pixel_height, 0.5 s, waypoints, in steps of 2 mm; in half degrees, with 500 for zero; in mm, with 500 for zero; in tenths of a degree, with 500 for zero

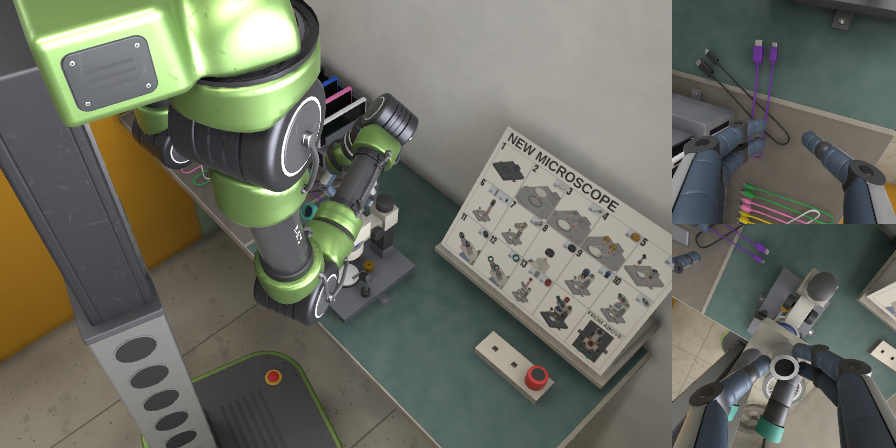R 23 997 860, 1 100 1, 98 -1 -18, 24, tips 0 -22 146, 12 18 146, -12 20 147. L -99 1165 1078, 12 98 14, -65 18 -74, 38, tips 0 28 146, 12 -27 146, -12 -27 147. Base. Camera 1991, 0 78 63, 100 0 0

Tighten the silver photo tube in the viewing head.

R349200497502604500483t500509497i500494498m500493498 L296177413500500500499t500500500i500500500m500500500
